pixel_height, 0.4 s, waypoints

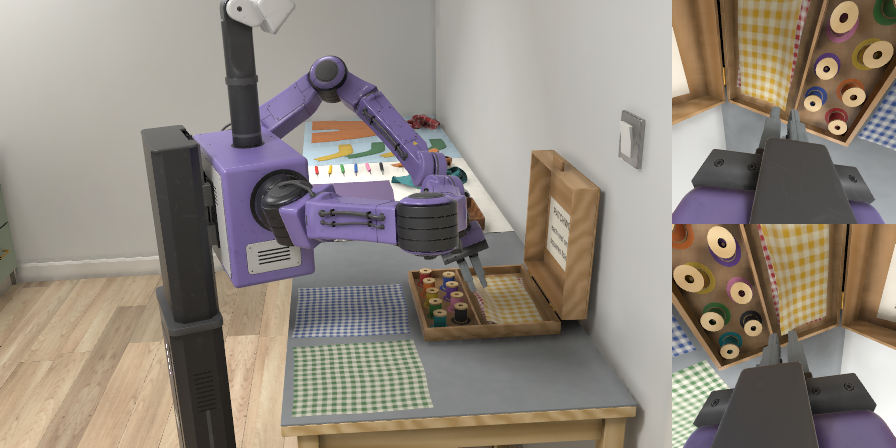R 259 658 1422, 34 94 1, 94 -34 2, 14. L 254 659 1612, 34 94 1, -94 34 -2, 14. Base. Camera 762, -2 34 94, 100 5 0

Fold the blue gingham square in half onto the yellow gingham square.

R468279105500498503530 L451246104500498503530
